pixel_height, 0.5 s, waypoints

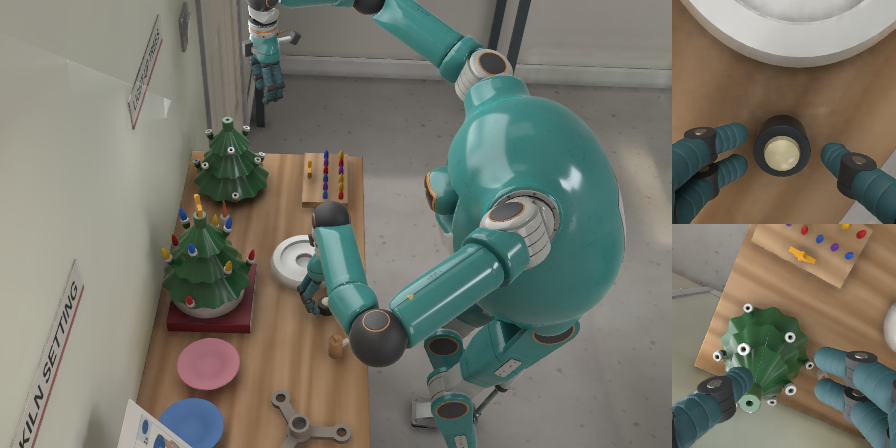R -118 997 1433, 0 100 1, 49 0 -87, 40, tips 0 -29 145, 12 28 147, -12 28 147. L 31 1252 1046, 0 100 0, 92 0 40, 47, tips 0 33 146, 12 -32 147, -12 -32 147. Base. Camera 1282, 3 70 71, 100 -4 0

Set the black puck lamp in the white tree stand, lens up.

R264089284500500500501t500500500i500501500m500501500 L327299030500500500484t500491500i500509500m500509500
